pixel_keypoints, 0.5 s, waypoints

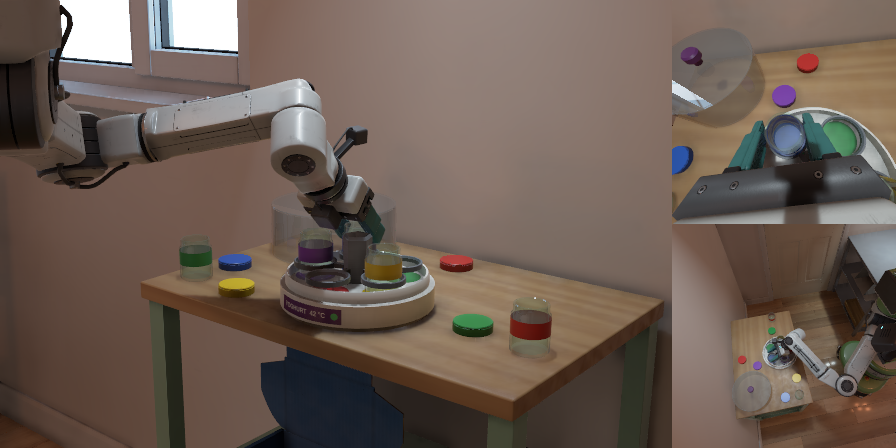R 36 9 1423, 39 52 76, 84 13 -52, 51. Camera 469, 0 -97 -25

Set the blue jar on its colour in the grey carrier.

R492442499499500502546511497
